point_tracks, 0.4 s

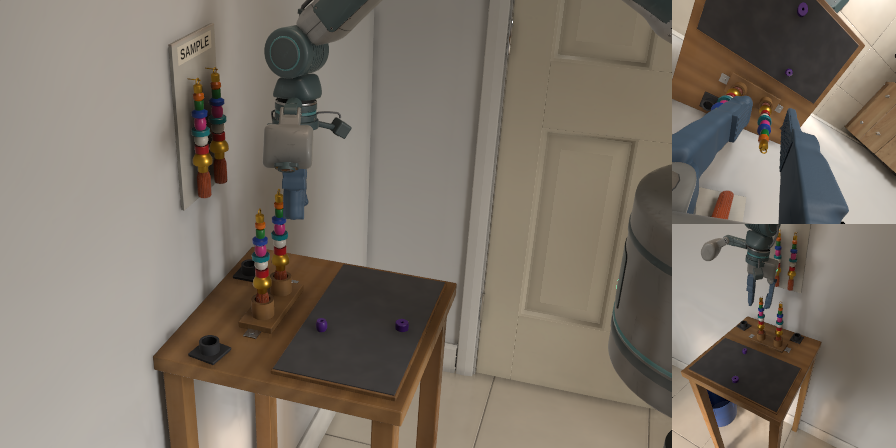R -66 -21 1348, -3 94 33, -4 33 -94, 40. Base. Camera 1609, 1 -89 -45
0: (294.4, 134.7, 1.309)
1: (294.6, 203.6, 1.376)
2: (291.3, 215.6, 1.320)
base: (0.000, 0.000, 0.000)

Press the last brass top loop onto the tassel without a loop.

0: (342.1, 123.9, 1.274)
1: (340.4, 195.2, 1.342)
2: (339.0, 207.1, 1.285)
